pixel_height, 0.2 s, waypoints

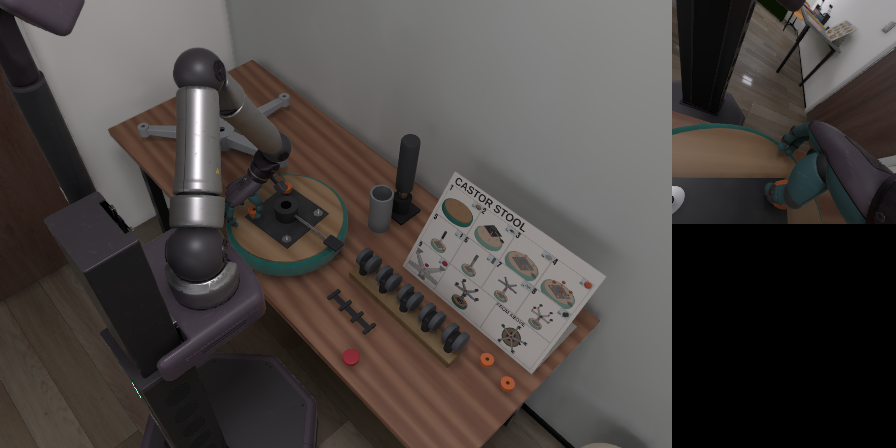R -238 1214 1019, 1 100 0, -92 1 -40, 50, tips 18 12 124, 24 76 125, 6 76 125, -10 41 65, -22 39 60. Base. Camera 1307, 1 77 64, 100 -1 0

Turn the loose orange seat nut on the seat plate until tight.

R236213093500500500491t497509500m500500500r500500500l500500500 B500500500
